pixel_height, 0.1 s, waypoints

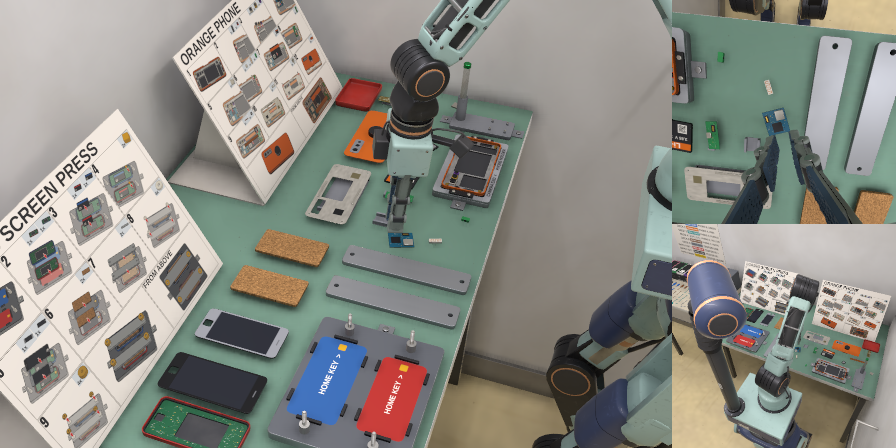R 114 869 1052, -5 100 6, 3 6 -100, 18. Base. Camera 933, 1 64 76, 100 -2 0

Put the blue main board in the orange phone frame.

R395215064500501500500 B500500500
